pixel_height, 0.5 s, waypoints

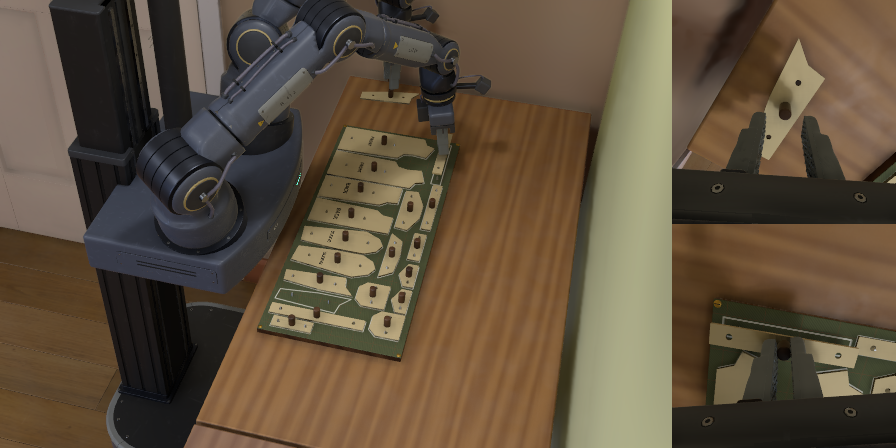R 224 1235 1550, 14 99 0, 1 0 -100, 11. L 129 1242 1796, 0 100 0, 26 0 -97, 30. Base. Camera 1294, 0 68 73, 100 0 0

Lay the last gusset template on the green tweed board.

R442145059500500500489 L390078052500500500500 B500500500
